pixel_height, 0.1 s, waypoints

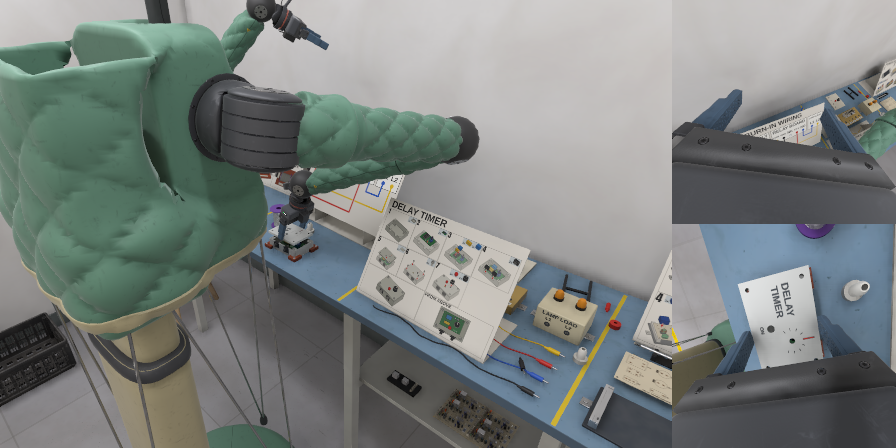R -159 766 1324, -25 94 23, 68 0 74, 89. L -52 184 1528, 83 51 25, 23 9 -97, 110. Base. Camera 840, 0 49 87, 100 1 0

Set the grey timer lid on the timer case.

R291230073500501500490 L319040656500500500500 B500500500
